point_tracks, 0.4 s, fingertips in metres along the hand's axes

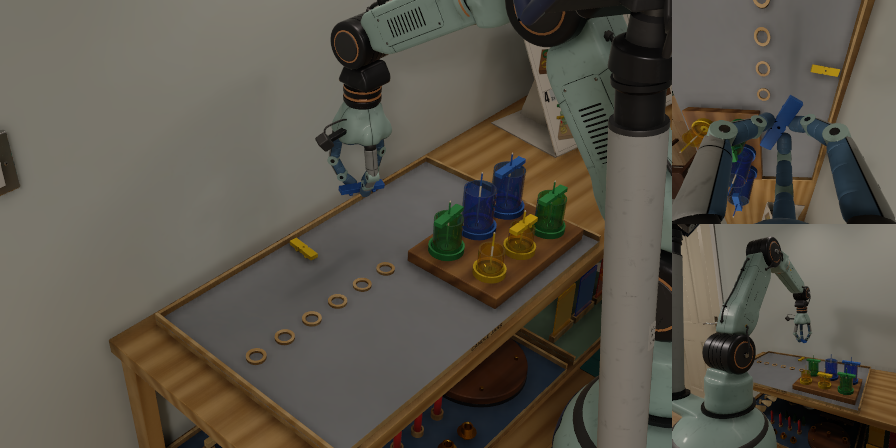R 41 -70 1420, 0 81 58, -33 -55 77, 17, tips 0 -21 147, 11 8 146, -13 8 147. Base. Camera 948, -1 -81 -58
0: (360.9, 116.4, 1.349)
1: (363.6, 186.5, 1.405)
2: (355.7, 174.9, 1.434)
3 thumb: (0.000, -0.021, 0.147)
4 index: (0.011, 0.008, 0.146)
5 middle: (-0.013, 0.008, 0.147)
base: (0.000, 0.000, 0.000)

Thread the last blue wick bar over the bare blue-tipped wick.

0: (433.4, 103.7, 1.380)
1: (433.0, 170.0, 1.443)
2: (424.7, 164.3, 1.458)
3 thumb: (0.000, -0.016, 0.145)
4 index: (0.011, 0.005, 0.145)
5 middle: (-0.013, 0.006, 0.146)
